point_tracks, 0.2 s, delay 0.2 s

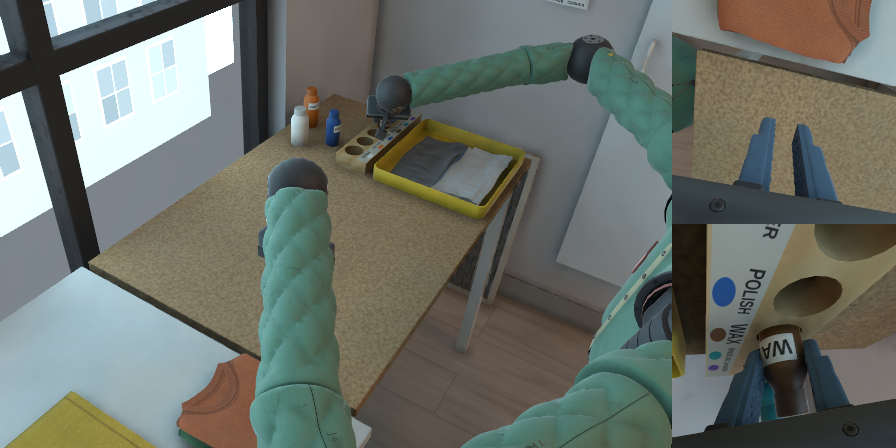R 133 -291 1712, -3 12 99, -100 -6 -2, 33. L -66 114 998, -6 78 62, -85 -36 38, 16. Base. Camera 1661, 6 -78 -62
0: (388.5, 104.0, 1.592)
1: (393.0, 118.1, 1.712)
2: (373.8, 116.8, 1.711)
10: (295.5, 236.7, 0.923)
11: (284.9, 289.7, 1.004)
12: (303.6, 298.8, 0.991)
base: (0.000, 0.000, 0.000)

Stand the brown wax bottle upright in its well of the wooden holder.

0: (388.4, 104.5, 1.593)
1: (395.9, 118.7, 1.713)
2: (370.6, 117.1, 1.711)
10: (295.6, 236.6, 0.923)
11: (285.0, 289.6, 1.004)
12: (303.7, 298.7, 0.991)
